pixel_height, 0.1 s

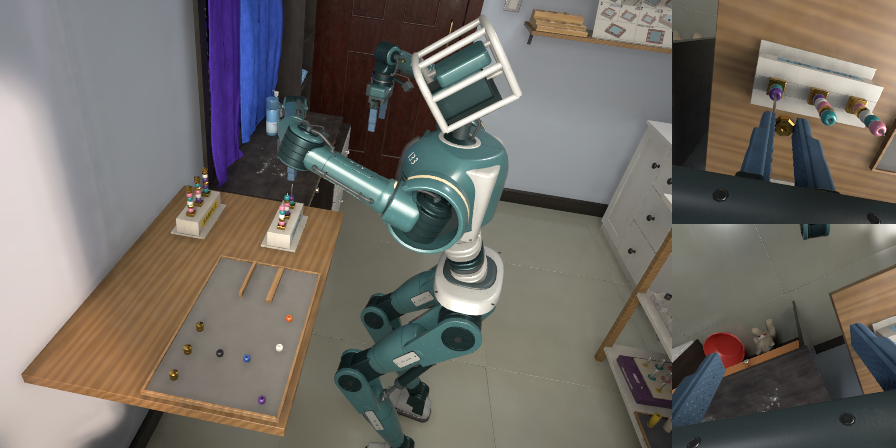R 187 583 1436, 0 100 0, -34 0 -94, 110. L -62 705 1263, 1 100 -1, -15 -1 -99, 16. Base. Camera 883, 6 57 82, 100 -10 0

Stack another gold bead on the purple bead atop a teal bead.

R376120300 L292172178500500500496
